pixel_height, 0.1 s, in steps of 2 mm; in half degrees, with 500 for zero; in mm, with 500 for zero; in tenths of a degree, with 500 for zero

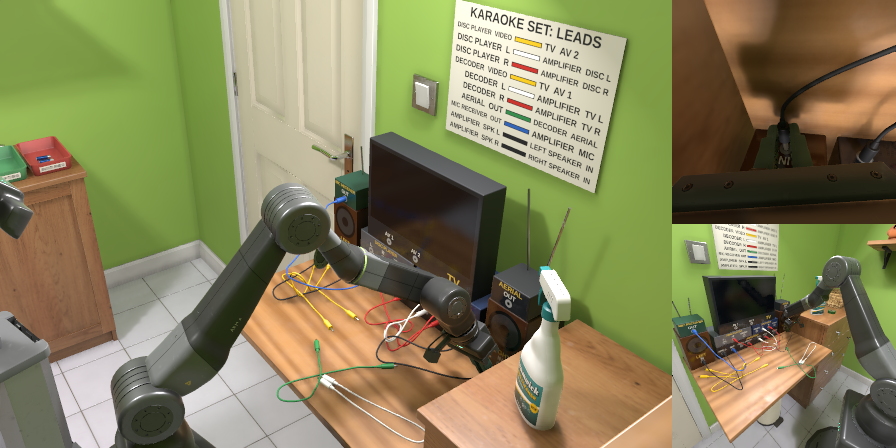R 316 984 1090, 46 88 9, -56 21 80, 12. Base. Camera 1822, 0 49 87, 100 1 0

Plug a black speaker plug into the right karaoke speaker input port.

R486367420500500500488
